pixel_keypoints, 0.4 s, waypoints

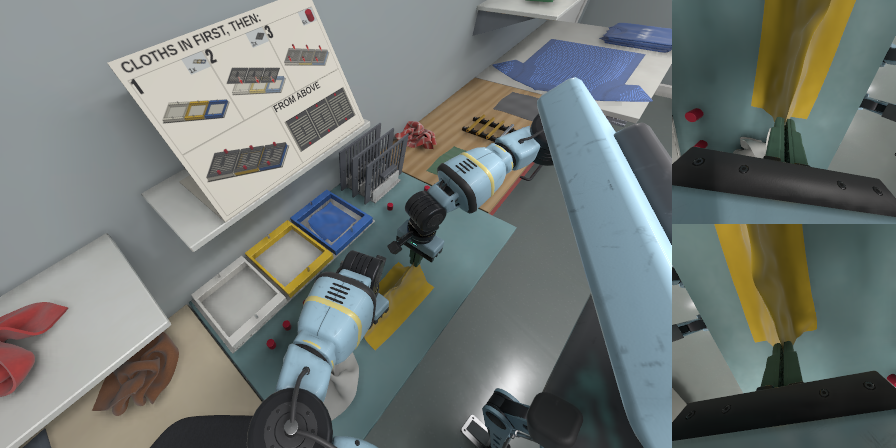R 223 104 842, 9 64 76, -71 -50 51, 2. L 70 230 751, 9 65 75, 71 49 -51, 3. Base. Camera 821, -9 -64 -76

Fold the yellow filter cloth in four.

R593504437588549447583544442 L534597428538640433529627440 B500500500
